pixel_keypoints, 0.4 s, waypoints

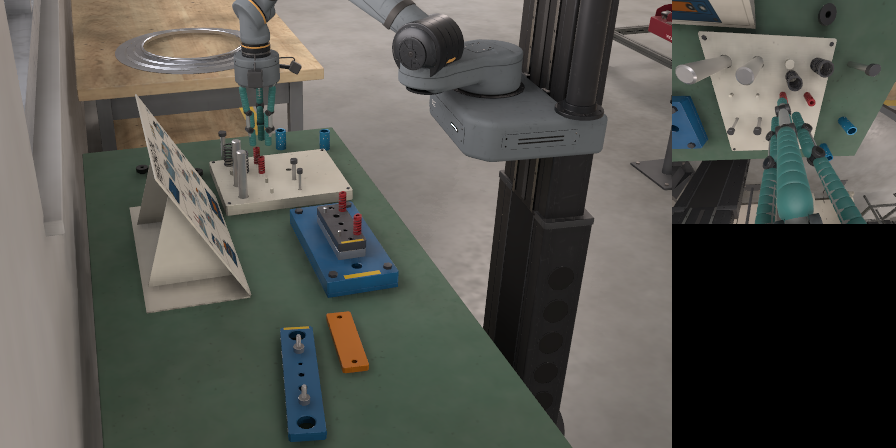R -174 -198 1938, 1 88 47, -87 -22 43, 25. Base. Camera 879, 1 -88 -48

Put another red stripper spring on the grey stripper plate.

R423329513432404514416399513
